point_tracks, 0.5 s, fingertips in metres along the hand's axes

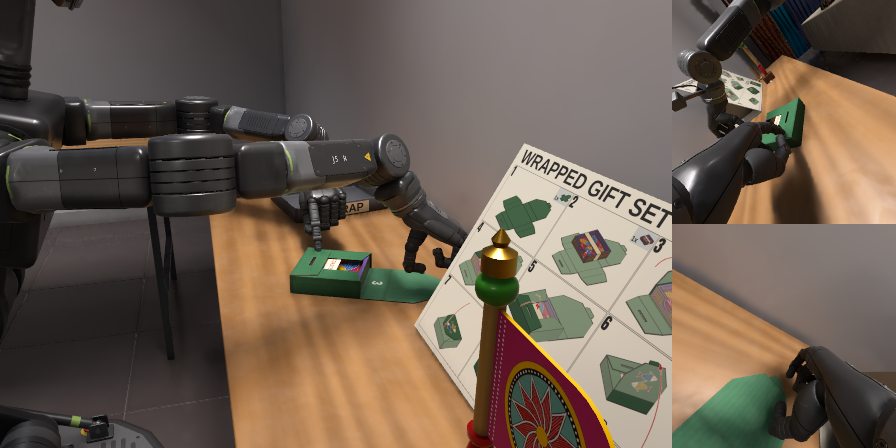R 164 85 964, -2 93 36, 100 1 2, 22, tips 16 22 106, 17 73 108, 6 44 74, -10 40 66, -22 39 59. L -34 31 1117, 7 98 16, -25 -14 96, 0, tips 33 -78 95, 29 -110 121, 6 -40 64, -10 -38 58, -22 -37 55. Base. Camera 1211, -2 -94 -35
0: (441.8, 205.4, 0.921)
1: (422.8, 274.6, 0.964)
2: (448.1, 274.9, 0.965)
3 thumb: (0.016, 0.022, 0.106)
4 index: (0.017, 0.073, 0.108)
5 middle: (0.006, 0.044, 0.074)
6 ring: (-0.010, 0.040, 0.066)
7 little: (-0.022, 0.039, 0.059)
10: (312.2, 175.8, 1.097)
11: (315.8, 238.3, 1.126)
12: (318.1, 240.0, 1.107)
13 thumb: (0.033, -0.078, 0.095)
14 index: (0.029, -0.110, 0.121)
15 middle: (0.006, -0.040, 0.064)
16 ring: (-0.010, -0.038, 0.058)
17 little: (-0.022, -0.037, 0.055)
base: (0.000, 0.000, 0.000)

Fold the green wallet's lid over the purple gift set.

0: (446.7, 220.2, 0.929)
1: (427.8, 288.3, 0.971)
2: (452.9, 288.8, 0.972)
3 thumb: (0.016, 0.022, 0.107)
4 index: (0.016, 0.072, 0.108)
5 middle: (0.007, 0.044, 0.074)
6 ring: (-0.011, 0.040, 0.066)
7 little: (-0.021, 0.039, 0.059)
10: (312.4, 179.8, 1.098)
11: (315.6, 241.6, 1.131)
12: (317.9, 243.7, 1.112)
14 index: (0.026, -0.100, 0.124)
15 middle: (0.006, -0.040, 0.065)
17 little: (-0.022, -0.038, 0.055)
